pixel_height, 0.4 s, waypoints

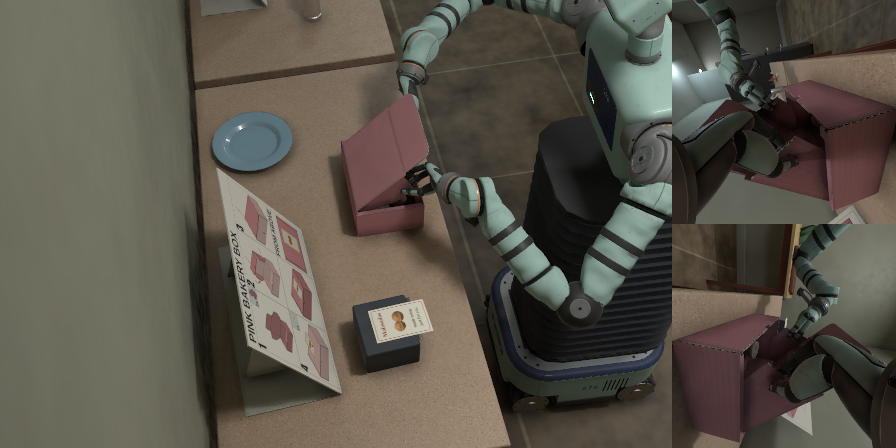R 48 1373 1336, -68 62 -41, 38 -18 -91, 0, tips 12 30 104, 19 41 105, 4 40 104. L 74 1374 1154, -83 55 9, -3 13 -99, 0, tips 13 -31 104, 16 -42 105, 3 -41 103. Base. Camera 1496, -4 79 61, 100 6 0

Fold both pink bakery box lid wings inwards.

R388128116496498497500t503519493i497486493m500498499 L403187115501494499500t501483493i500514493m500503499 B500500500
